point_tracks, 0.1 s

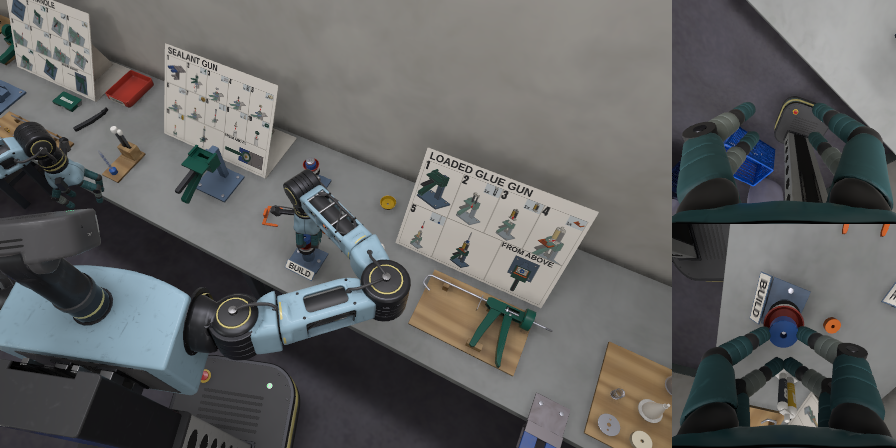R -64 35 1213, 4 52 86, 15 -85 51, 24, tips 19 -21 130, 19 20 131, -19 6 126, -19 -7 127. L -670 -74 1234, 5 52 85, 98 -19 6, 59, tips 19 37 131, 19 -38 131, -19 -37 131, -19 37 131. Base. Camera 1180, -5 -51 -86
0: (306.3, 211.7, 1.111)
1: (309.2, 243.6, 1.202)
2: (312.2, 229.1, 1.224)
3: (0.019, -0.021, 0.130)
4: (0.019, 0.020, 0.131)
5: (-0.019, 0.006, 0.126)
6: (-0.019, -0.007, 0.127)
10: (59.3, 167.4, 1.131)
11: (99.3, 192.5, 1.236)
12: (69.5, 198.0, 1.231)
13: (0.019, 0.037, 0.131)
14: (0.019, -0.038, 0.131)
15: (-0.019, -0.037, 0.131)
16: (-0.019, 0.037, 0.131)
base: (0.000, 0.000, 0.000)

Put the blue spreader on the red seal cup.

0: (306.6, 213.2, 1.116)
1: (310.0, 242.3, 1.211)
2: (311.9, 232.7, 1.226)
3: (0.019, -0.009, 0.127)
4: (0.018, 0.003, 0.125)
5: (-0.019, 0.004, 0.125)
6: (-0.019, -0.005, 0.125)
10: (59.3, 167.4, 1.131)
11: (99.3, 192.4, 1.236)
12: (69.6, 198.0, 1.231)
